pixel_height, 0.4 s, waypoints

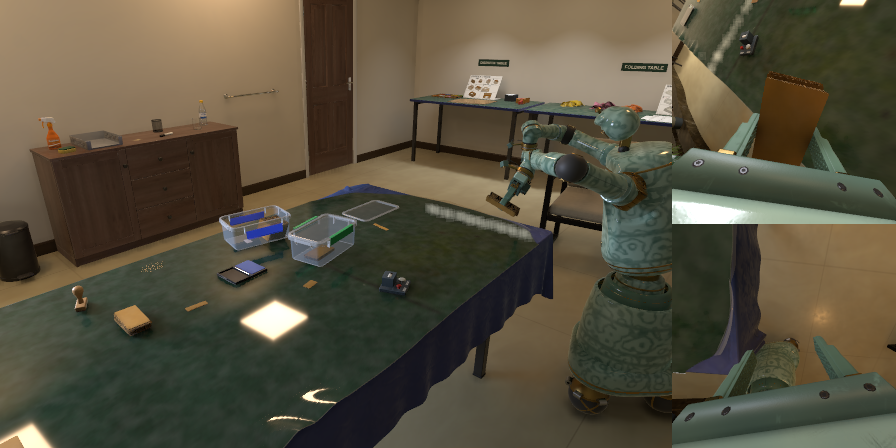R 876 617 2095, 0 100 0, 42 0 91, 80. L 623 600 1650, -60 72 -35, 23 57 79, 64. Base. Camera 800, -1 38 93, 100 1 0

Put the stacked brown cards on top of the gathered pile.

R524174182 L502204199501500499493 B505483511
